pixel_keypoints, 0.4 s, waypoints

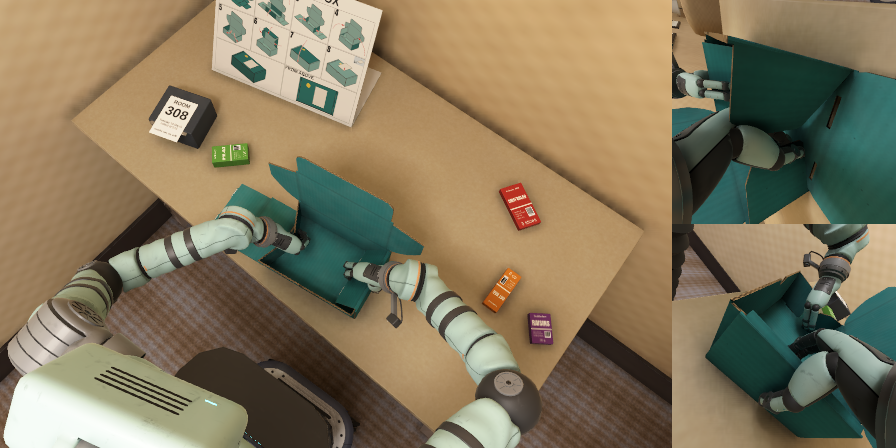R 59 131 1140, -3 34 94, -86 -49 15, 48, tips 13 11 104, 17 70 105, 3 71 105. L -87 25 1196, 24 -27 93, -83 -56 5, 0, tips 22 -33 104, 17 -42 104, 4 -36 100. Base. Camera 1144, -1 -37 -93

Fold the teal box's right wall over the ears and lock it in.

R532569504537599505518581503t501509499i500493500m500496499 L445539502458511502465518502t494475488i498514493m501510492 B500500500
